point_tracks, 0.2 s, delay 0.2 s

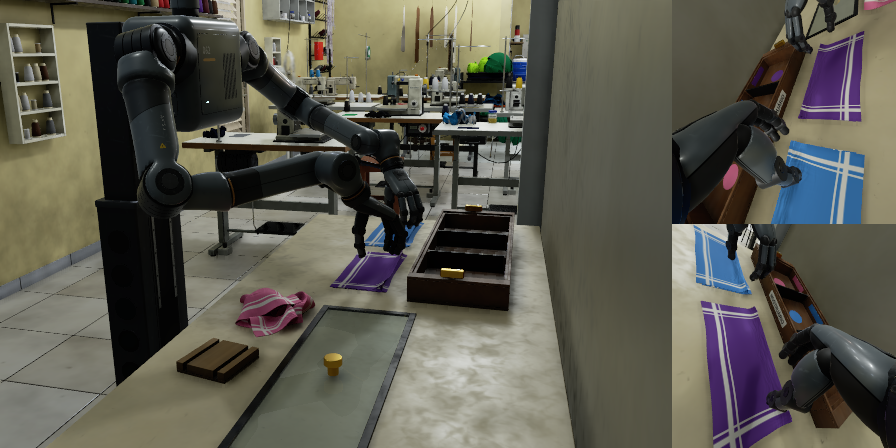R 90 56 1437, 1 97 26, 87 -14 47, 54, tips 17 11 123, 27 82 125, 6 83 125, -16 83 121. L 166 -9 1698, 1 96 26, -46 -23 86, 54, tips 17 -11 124, 27 -82 125, 6 -82 124, -16 -83 121. Base. Camera 501, -1 -97 -26
0: (375.2, 195.5, 1.406)
1: (360.7, 250.3, 1.420)
2: (388.7, 245.3, 1.455)
3: (0.017, 0.011, 0.123)
4: (0.027, 0.082, 0.125)
5: (0.006, 0.083, 0.125)
6: (-0.016, 0.083, 0.121)
10: (398.1, 175.1, 1.666)
11: (390.0, 216.6, 1.730)
12: (405.2, 222.9, 1.666)
13: (0.017, -0.011, 0.124)
14: (0.027, -0.082, 0.125)
15: (0.006, -0.082, 0.124)
16: (-0.016, -0.083, 0.121)
base: (0.000, 0.000, 0.000)

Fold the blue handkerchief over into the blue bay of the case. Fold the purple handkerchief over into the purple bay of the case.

0: (373.3, 193.7, 1.428)
1: (362.1, 248.8, 1.434)
2: (383.9, 241.5, 1.485)
10: (397.7, 172.8, 1.704)
11: (393.0, 213.1, 1.771)
12: (401.0, 219.9, 1.701)
